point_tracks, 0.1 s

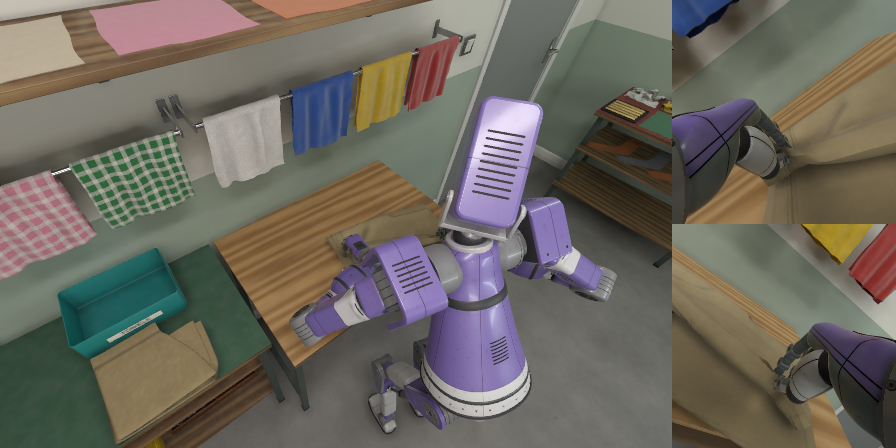R 425 51 1315, -22 32 92, -43 -88 20, 0, tips 18 45 122, 24 60 126, 3 56 125, -13 51 122. L 62 98 1265, -22 32 92, 43 88 -20, 0, tips 12 -48 121, 21 -59 126, 2 -59 126, -13 -51 122. Base. Camera 1052, 2 -66 -75
0: (458.3, 226.5, 1.205)
1: (442.5, 238.0, 1.313)
2: (440.0, 233.5, 1.317)
3: (0.018, 0.045, 0.122)
4: (0.024, 0.060, 0.126)
5: (0.003, 0.056, 0.125)
6: (-0.013, 0.051, 0.122)
10: (360.4, 240.0, 1.155)
11: (352.4, 250.7, 1.263)
12: (350.1, 246.0, 1.267)
13: (0.012, -0.048, 0.121)
14: (0.021, -0.059, 0.126)
15: (0.002, -0.059, 0.126)
16: (-0.013, -0.051, 0.122)
base: (0.000, 0.000, 0.000)

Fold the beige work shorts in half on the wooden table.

0: (456.8, 222.5, 1.204)
1: (441.1, 234.3, 1.313)
2: (438.7, 229.9, 1.317)
3: (0.021, 0.075, 0.104)
4: (0.019, 0.035, 0.115)
5: (0.004, 0.045, 0.119)
6: (-0.013, 0.052, 0.122)
10: (359.7, 238.4, 1.155)
11: (351.8, 249.3, 1.264)
12: (349.5, 244.7, 1.268)
13: (0.020, -0.075, 0.104)
14: (0.019, -0.035, 0.115)
15: (0.004, -0.045, 0.119)
